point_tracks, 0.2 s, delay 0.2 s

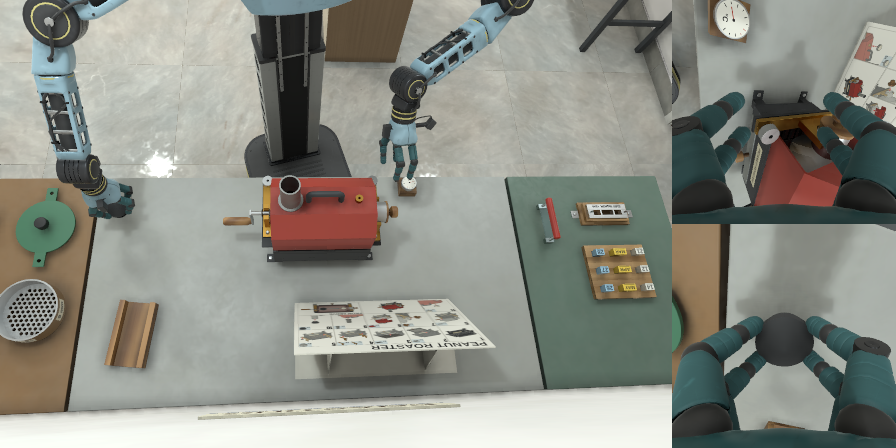R -585 -45 1195, -8 35 93, 95 -25 17, 36, tips 19 -25 130, 19 27 131, -19 26 131, -19 -25 130. L 157 -149 1167, -4 78 63, 31 61 -73, 68, tips 19 42 131, 19 -42 131, -19 -42 131, -19 42 131. Base. Camera 2026, 8 -35 -93
0: (96.6, 187.1, 1.082)
1: (104.7, 208.6, 1.190)
2: (126.3, 203.5, 1.199)
3: (0.019, -0.025, 0.130)
4: (0.019, 0.027, 0.131)
5: (-0.019, 0.026, 0.131)
6: (-0.019, -0.025, 0.130)
10: (401.3, 123.4, 1.091)
11: (402.5, 174.6, 1.134)
12: (388.6, 157.1, 1.199)
13: (0.019, 0.042, 0.131)
14: (0.019, -0.042, 0.131)
15: (-0.019, -0.042, 0.131)
16: (-0.019, 0.042, 0.131)
base: (0.000, 0.000, 0.000)

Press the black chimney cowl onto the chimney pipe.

0: (95.7, 186.5, 1.078)
1: (106.9, 207.5, 1.187)
2: (122.8, 203.7, 1.194)
3: (0.019, -0.005, 0.123)
4: (0.019, -0.003, 0.119)
5: (-0.019, -0.004, 0.119)
6: (-0.019, 0.005, 0.118)
10: (401.4, 123.4, 1.091)
11: (402.5, 174.6, 1.135)
12: (388.6, 157.2, 1.199)
